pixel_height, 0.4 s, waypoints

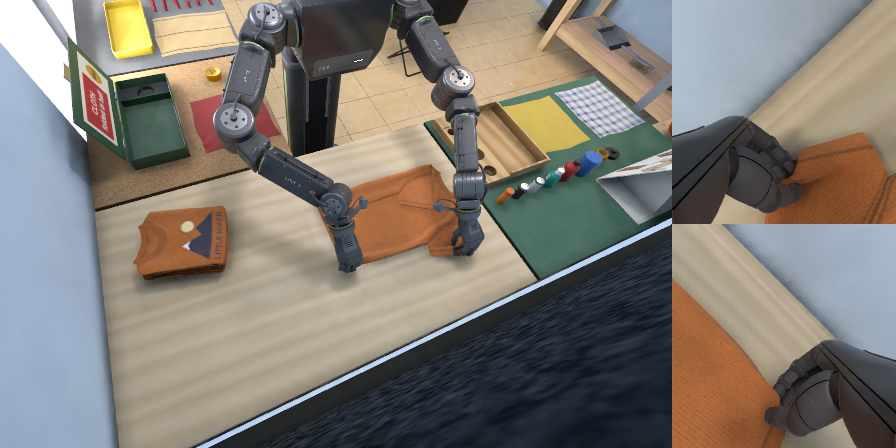R 107 805 323, 1 100 0, 42 0 -91, 9, tips 12 26 105, 17 49 105, 3 45 106, -11 47 102, -23 48 92. L 418 805 375, 0 100 0, -42 0 91, 10, tips 12 -26 105, 18 -48 105, 3 -50 105, -10 -47 103, -23 -50 92. Base. Camera 819, 7 88 48, 100 -8 0

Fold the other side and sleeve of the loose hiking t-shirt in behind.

R349261010499500501491t500508499i500492499m500493499r500492500l500492500 L455247010500500499490t500490500i500508499m500508500r500507500l500507500 B500500500
